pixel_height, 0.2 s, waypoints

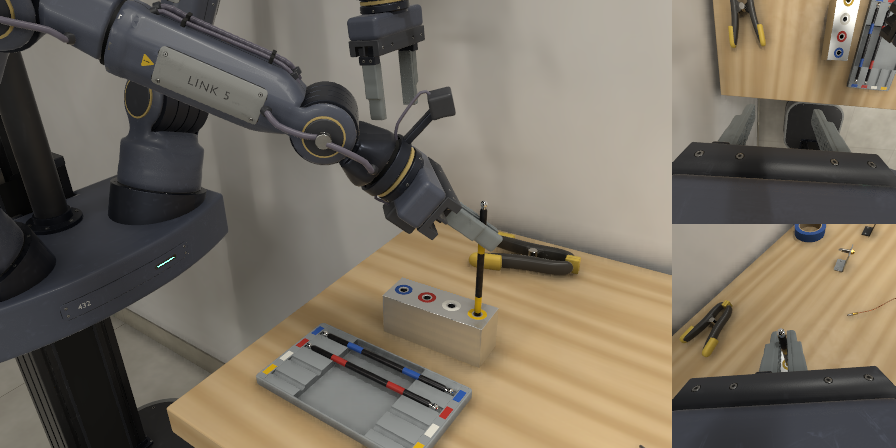R 149 320 571, 77 64 3, 3 0 -100, 7. L 67 225 786, 8 99 -6, -62 0 -79, 70. Camera 487, -3 46 89, 100 6 0

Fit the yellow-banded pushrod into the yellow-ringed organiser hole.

R484242156500500500493 L393102262
